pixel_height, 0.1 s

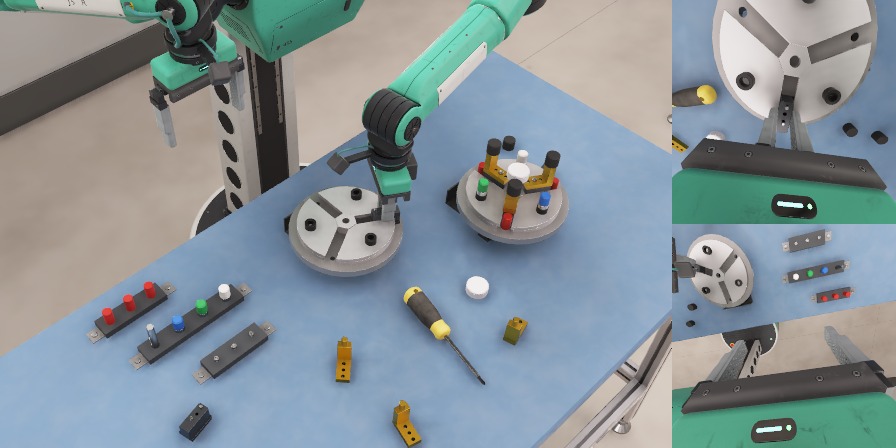R -196 778 897, 0 100 0, -75 0 -66, 110. L 81 1025 946, 0 100 0, -21 -1 98, 18. Base. Camera 1116, 0 75 66, 100 0 0

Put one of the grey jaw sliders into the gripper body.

R203118338500500500500 L381209089500500501482 B500500500
